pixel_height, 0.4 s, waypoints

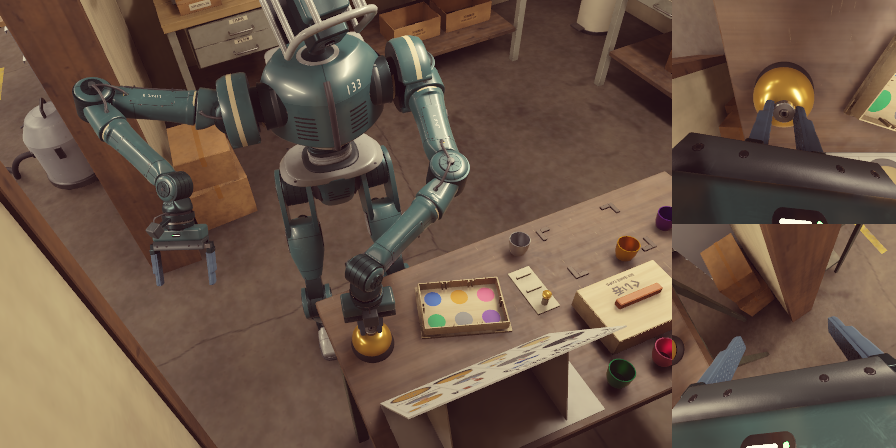R -444 939 722, -3 82 -58, -100 -1 5, 110. L -45 1074 651, 0 100 1, 99 0 12, 27. Base. Camera 1145, -9 74 67, 99 11 0

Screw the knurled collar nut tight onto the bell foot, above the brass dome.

R185278206 L370327071500500500513 B500500500
